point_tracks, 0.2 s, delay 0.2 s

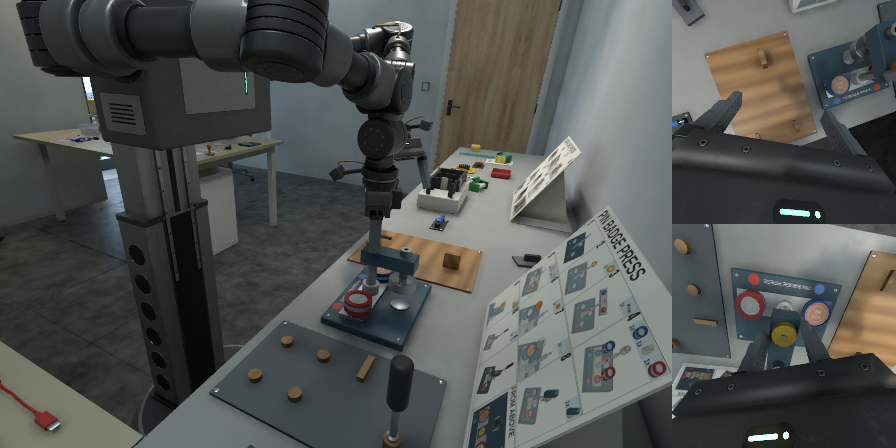R 77 35 721, -4 92 38, 10 -38 92, 45. L 188 -95 906, 22 98 -1, -84 18 -51, 110. Base. Camera 451, 3 -92 -38
0: (377.9, 183.2, 0.675)
1: (373.0, 247.3, 0.691)
2: (373.1, 233.8, 0.751)
10: (398.2, 140.3, 0.907)
11: (389.2, 189.4, 0.873)
12: (426.4, 182.8, 0.940)
base: (0.000, 0.000, 0.000)

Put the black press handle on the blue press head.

0: (378.8, 172.7, 0.665)
1: (380.9, 237.9, 0.682)
2: (367.6, 225.1, 0.739)
